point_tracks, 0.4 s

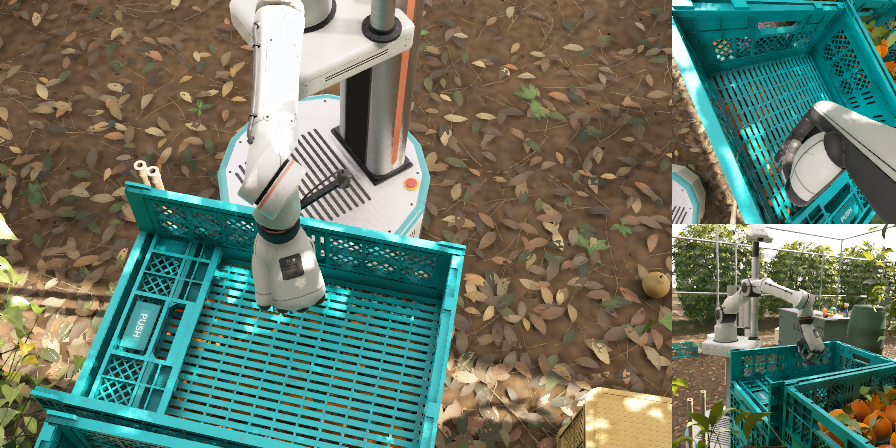R -70 95 1364, -15 13 98, 28 96 -8, 0, tips 30 62 114, 25 65 175, 9 62 106, -14 57 94, -31 55 85. Camera 1317, 0 -54 -84
0: (301.5, 273.4, 1.246)
1: (292.7, 272.2, 1.365)
2: (295.9, 283.3, 1.363)
3: (0.030, 0.062, 0.114)
4: (0.025, 0.065, 0.175)
5: (0.009, 0.062, 0.106)
6: (-0.014, 0.057, 0.094)
7: (-0.031, 0.055, 0.085)

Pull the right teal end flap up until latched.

0: (293.4, 274.1, 1.279)
1: (264.8, 279.9, 1.385)
2: (271.6, 288.9, 1.386)
3: (0.029, 0.062, 0.114)
4: (0.025, 0.064, 0.175)
